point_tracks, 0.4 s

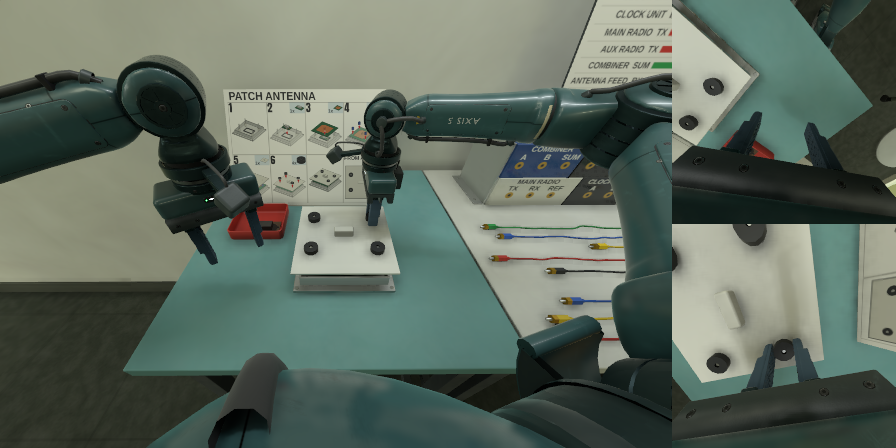R 80 -19 496, 0 74 67, 0 -67 74, 26. L -158 35 352, 0 74 67, -86 34 -38, 60. Base. Head -16 42. Camera 1194, 0 -74 -67
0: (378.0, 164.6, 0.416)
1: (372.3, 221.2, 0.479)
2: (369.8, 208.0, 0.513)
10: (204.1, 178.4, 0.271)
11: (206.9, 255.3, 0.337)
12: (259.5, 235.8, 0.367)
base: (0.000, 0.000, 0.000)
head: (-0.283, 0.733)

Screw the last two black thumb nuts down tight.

0: (377.9, 164.6, 0.416)
1: (371.9, 220.2, 0.481)
2: (369.9, 208.8, 0.510)
10: (178.1, 183.8, 0.262)
11: (186.1, 264.5, 0.324)
12: (240.3, 239.4, 0.361)
head: (-0.280, 0.733)
